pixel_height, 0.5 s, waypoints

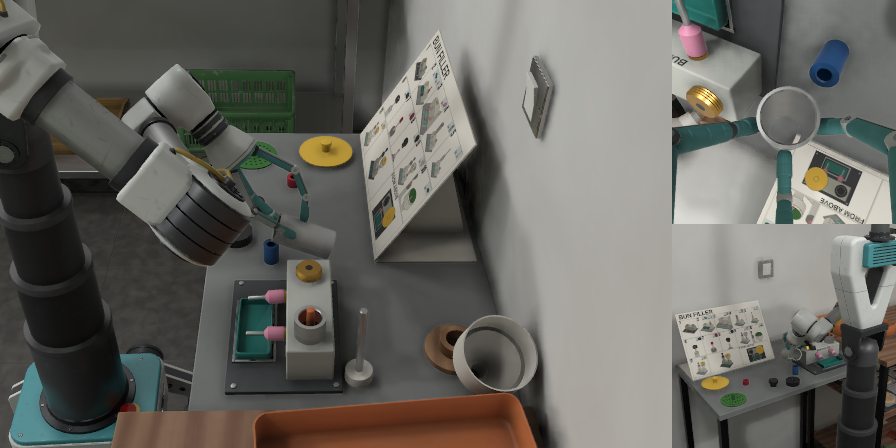R -41 844 1005, 66 71 -24, 25 8 96, 40, tips 0 -30 198, 27 21 199, -13 8 196. Camera 897, 2 64 77, 100 -3 0

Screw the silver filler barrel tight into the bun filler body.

R295220058501501500485t500518495i483473492m503500499
